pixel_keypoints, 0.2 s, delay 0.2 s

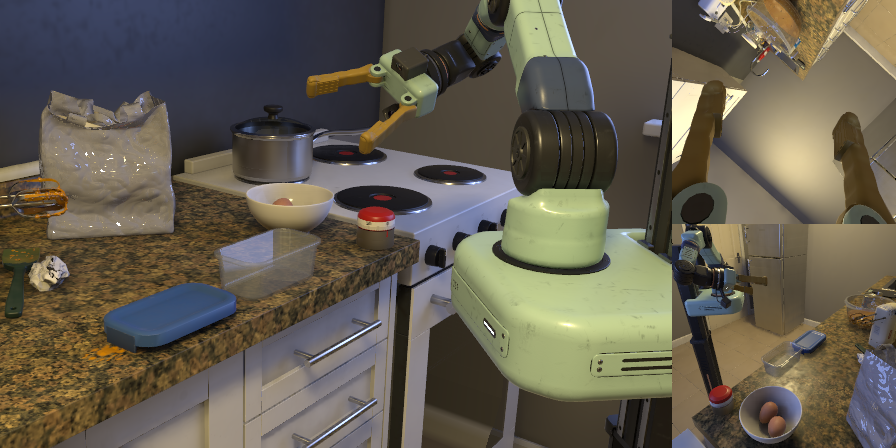R 7 -138 1074, -81 42 -41, 58 66 -48, 100. Camera 459, 3 -95 -30

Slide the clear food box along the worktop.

R572283513471304520527406545
